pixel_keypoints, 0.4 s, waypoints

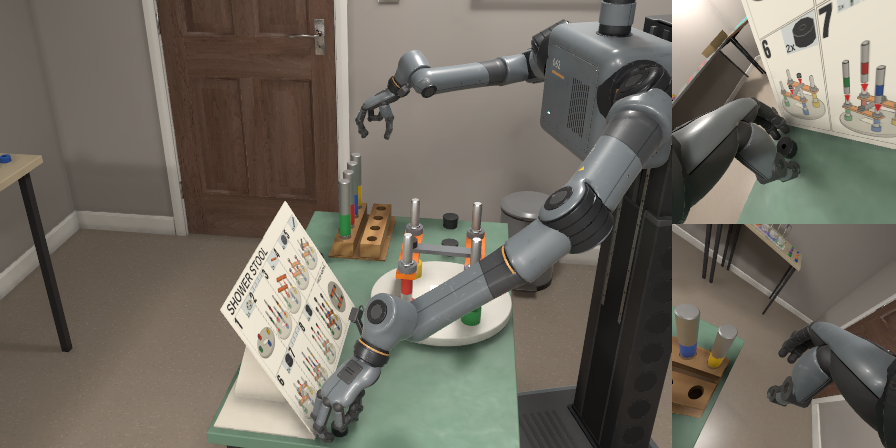R 112 -257 1973, 3 88 47, -93 -15 35, 49, tips 17 14 124, 26 79 124, 6 80 125, -13 41 67. L 7 359 1258, 3 89 46, 78 -31 54, 47, tips 17 -15 123, 26 -79 125, 6 -79 125, -13 -40 66. Base. Camera 916, -3 -89 -46

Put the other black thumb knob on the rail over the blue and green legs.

R538302500549365501528361499t500500500i500500500m500500500r500500500 L501716500509788492496800508t500484501i498512500m500513500r500500500 B500500500
